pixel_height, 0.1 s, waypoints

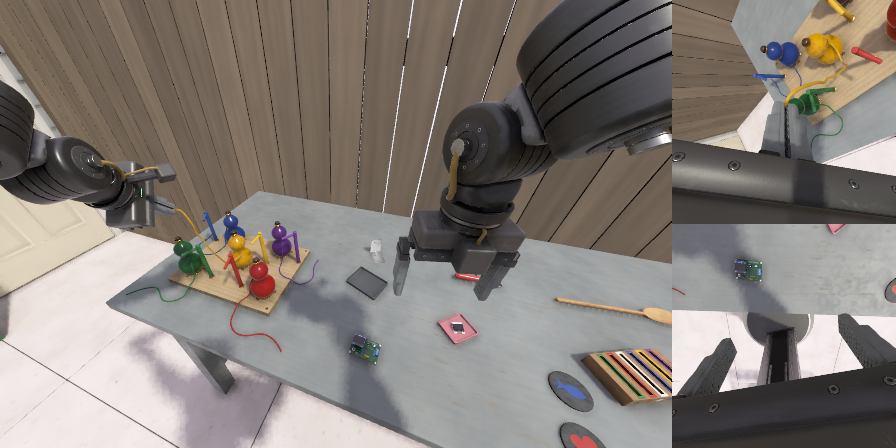R 153 268 215, 0 100 0, 100 0 -7, 110. L -371 258 421, -7 71 70, 16 70 -69, 2. Camera 583, 0 58 82, 100 0 0

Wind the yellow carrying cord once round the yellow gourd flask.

R439287315 L160198337500500500498
